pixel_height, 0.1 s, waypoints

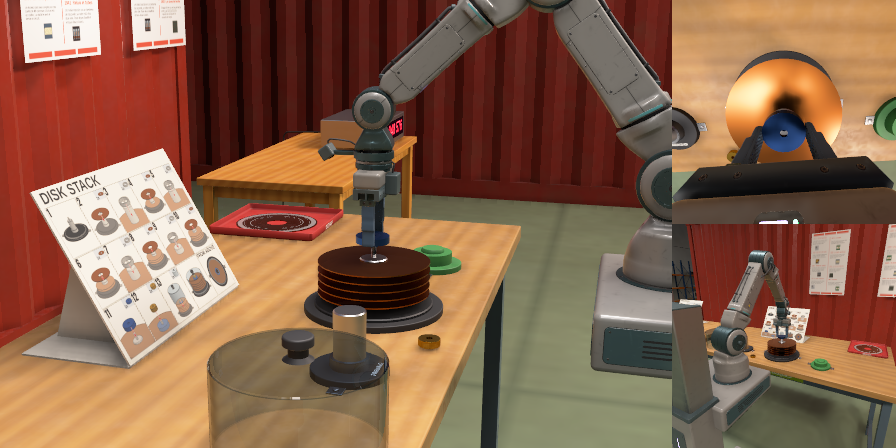R 64 410 1560, 0 100 0, 27 0 96, 58. Base. Camera 547, 0 24 97, 100 0 0

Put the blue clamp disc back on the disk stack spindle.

R373237132500500500490 B501500500
